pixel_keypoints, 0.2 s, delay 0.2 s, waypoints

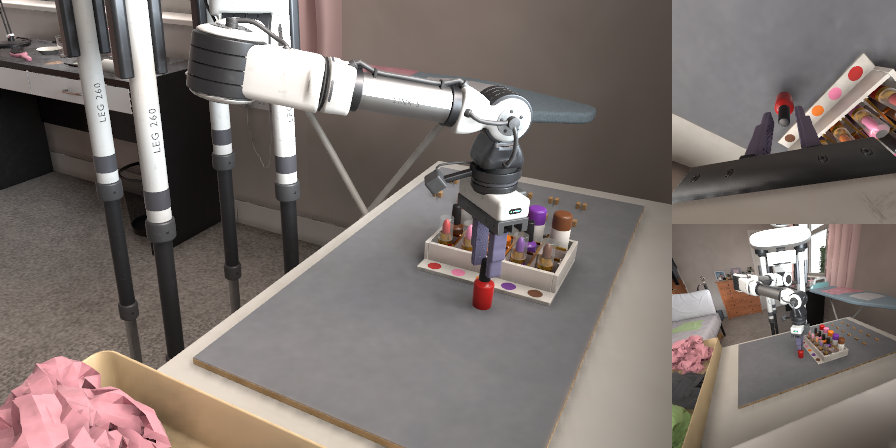R 221 57 936, 1 90 43, -32 -40 86, 31. Base. Camera 540, 0 -90 -43

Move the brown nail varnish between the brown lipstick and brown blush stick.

R654378500656507498637484502 B500501500
